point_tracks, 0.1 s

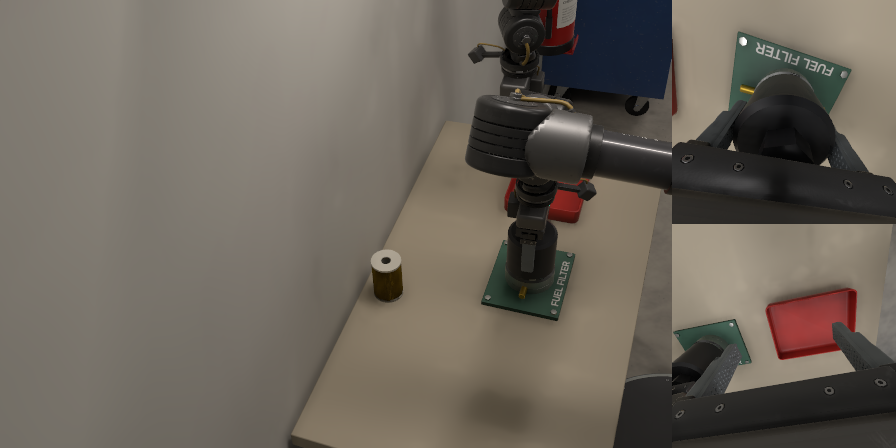R 346 -194 1622, 10 73 68, 34 -67 66, 110. L 354 41 1527, 10 73 68, -31 67 -67, 86. Camera 1187, -10 -73 -68
0: (517.9, 69.0, 1.540)
1: (508.1, 142.5, 1.579)
2: (521.8, 102.8, 1.665)
10: (534.6, 195.8, 1.446)
11: (526.1, 266.3, 1.491)
12: (535.2, 225.9, 1.563)

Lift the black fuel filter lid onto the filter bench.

0: (517.9, 69.1, 1.540)
1: (508.2, 142.6, 1.578)
2: (521.8, 102.9, 1.665)
10: (534.6, 194.6, 1.444)
11: (541.1, 262.8, 1.490)
12: (520.7, 227.1, 1.560)
